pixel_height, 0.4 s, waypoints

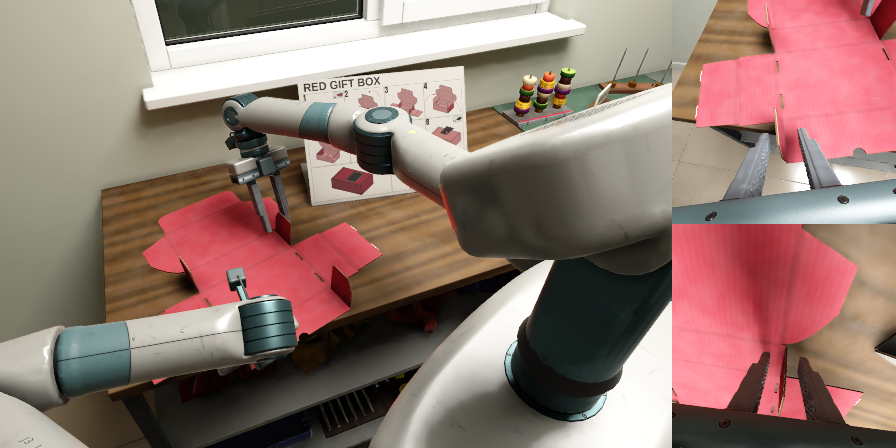R -140 718 806, 23 91 -36, 80 3 60, 40. L -168 705 467, -31 84 45, 79 -4 61, 40. Base. Camera 751, 0 67 74, 100 0 0

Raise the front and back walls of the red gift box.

R276222033 L240345047 B500500500
